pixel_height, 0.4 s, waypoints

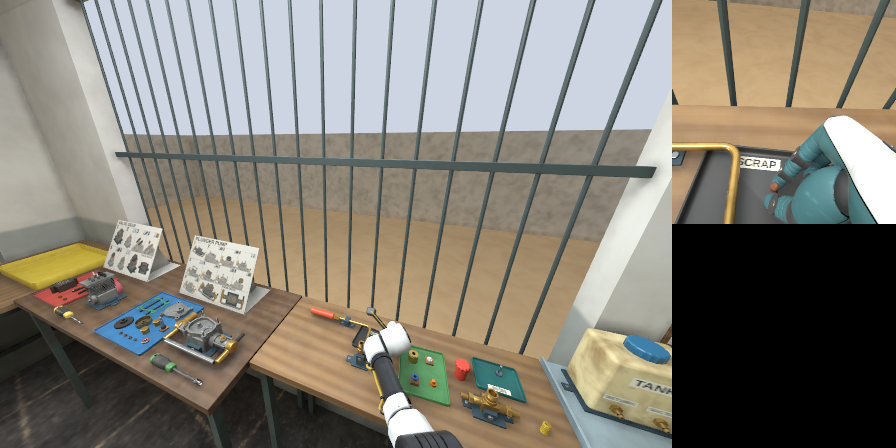R 164 696 636, -35 87 34, 69 0 73, 0, tips 16 33 125, 17 53 126, 7 44 66, -10 41 59, -22 41 53. Base. Camera 735, 0 35 94, 100 0 0

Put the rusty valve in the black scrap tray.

R379338038500500500522t500483499i499521499m500500505r500500503l501498503 B500500500
